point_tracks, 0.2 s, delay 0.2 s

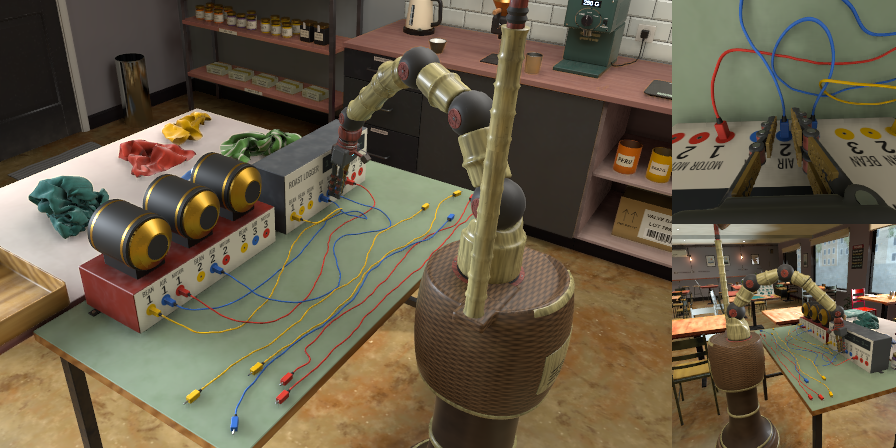R 7 -117 2260, -17 79 59, -55 42 -72, 24. Base. Camera 1135, 1 -86 -51
0: (343.0, 159.2, 2.190)
1: (340.4, 186.4, 2.276)
2: (333.4, 191.2, 2.244)
base: (0.000, 0.000, 0.000)

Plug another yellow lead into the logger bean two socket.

0: (356.0, 153.4, 2.163)
1: (354.7, 181.2, 2.249)
2: (345.8, 185.2, 2.223)
